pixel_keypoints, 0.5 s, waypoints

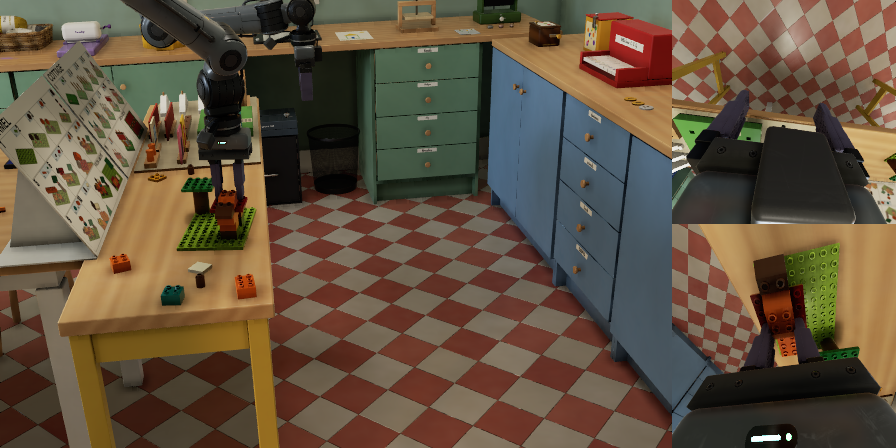R -207 -63 1519, 4 92 40, -100 1 6, 31. L -79 -349 2046, 4 92 40, 9 40 -91, 94. Base. Camera 1389, -4 -92 -40

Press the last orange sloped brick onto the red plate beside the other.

R388363500410451500377452501 L467232500 B500500500
